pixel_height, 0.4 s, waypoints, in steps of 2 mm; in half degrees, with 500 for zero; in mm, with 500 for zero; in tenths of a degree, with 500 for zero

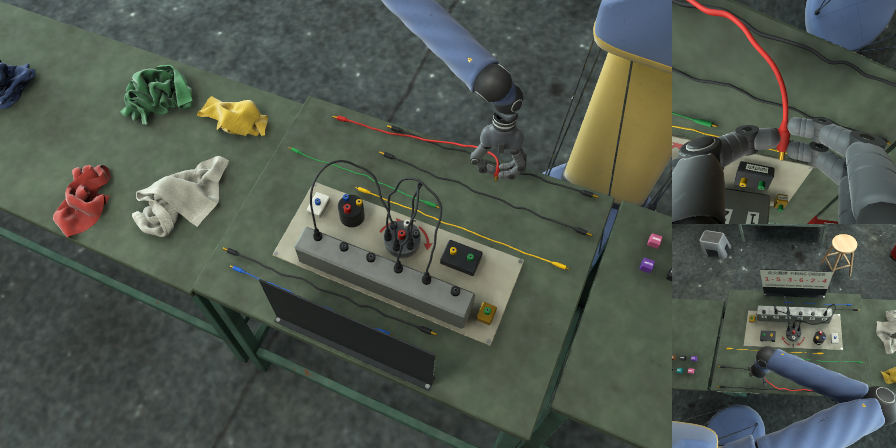R 297 1651 1017, -1 97 -22, 98 -3 -19, 7, tips 0 -16 158, 15 13 160, -15 14 160. Base. Camera 2623, -8 88 47, 100 9 0

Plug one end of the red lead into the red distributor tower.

R479174491479571486493t500508496i500492496m500493497 B500500500
